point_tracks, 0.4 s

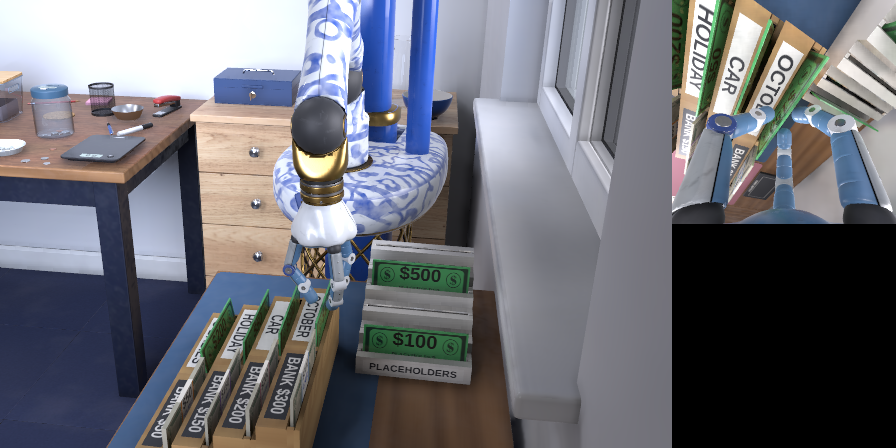R -13 102 1071, 4 92 39, 99 3 -15, 24, tips 0 -21 147, 17 10 146, -16 10 146. Base. Camera 650, 1 -92 -39
0: (322.4, 217.0, 1.024)
1: (311.1, 293.2, 1.074)
2: (340.8, 294.4, 1.067)
3: (0.000, -0.021, 0.147)
4: (0.017, 0.010, 0.146)
5: (-0.016, 0.010, 0.146)
base: (0.000, 0.000, 0.000)

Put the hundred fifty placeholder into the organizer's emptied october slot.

0: (323.0, 170.5, 1.017)
1: (299.4, 249.0, 1.069)
2: (354.0, 250.7, 1.057)
3: (0.000, -0.040, 0.147)
4: (0.035, 0.020, 0.146)
5: (-0.035, 0.020, 0.147)
